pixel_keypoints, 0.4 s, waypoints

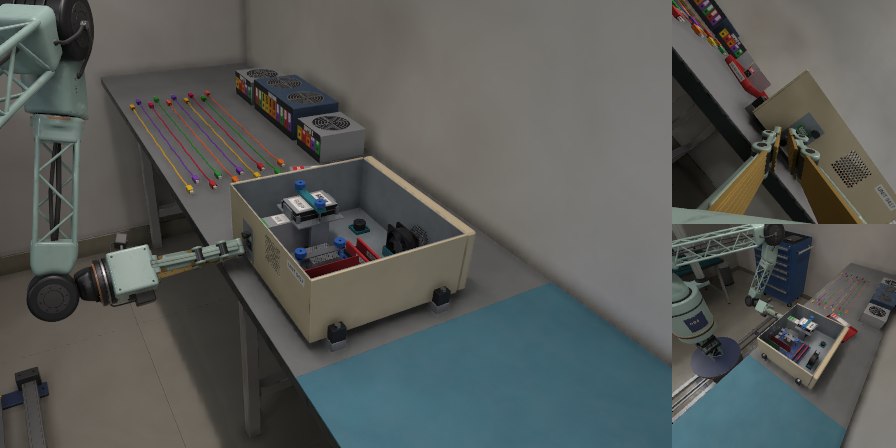R -217 53 1182, 87 -22 44, 38 -27 -89, 13. Base. Camera 1512, 5 -85 -52

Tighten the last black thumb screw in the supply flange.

R338559495394534492398541499 B500500500
